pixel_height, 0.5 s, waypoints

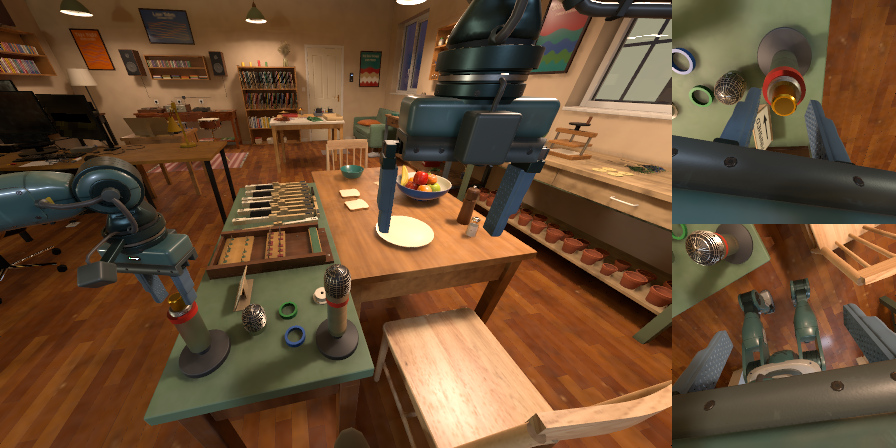R 115 130 213, 0 100 0, 100 0 -6, 110. L -286 317 270, 0 100 0, -100 0 8, 45. Base. Camera 505, 0 53 85, 100 0 0

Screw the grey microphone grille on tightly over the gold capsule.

R438221375 L219265215500430499523 B500500500
